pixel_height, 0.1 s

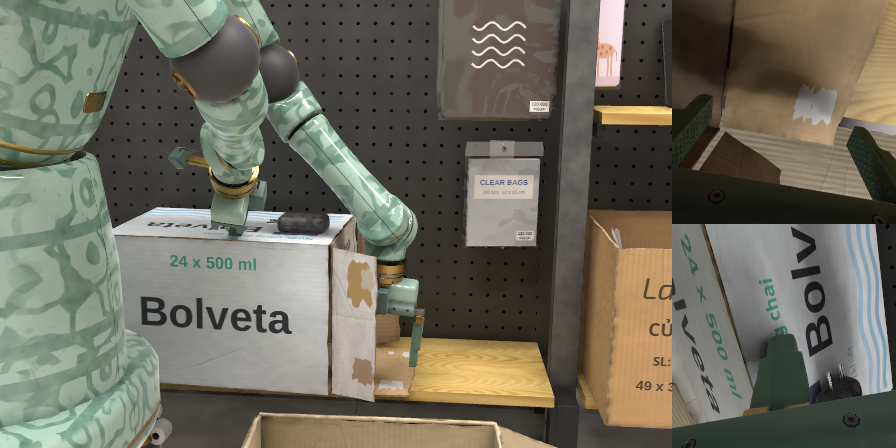R -152 280 1343, -7 70 71, 13 -70 70, 0. L 63 476 1329, -8 100 2, 98 8 -18, 110. Camera 533, 0 20 98, 100 0 0

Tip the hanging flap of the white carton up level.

R235229250499500500500 L372347065
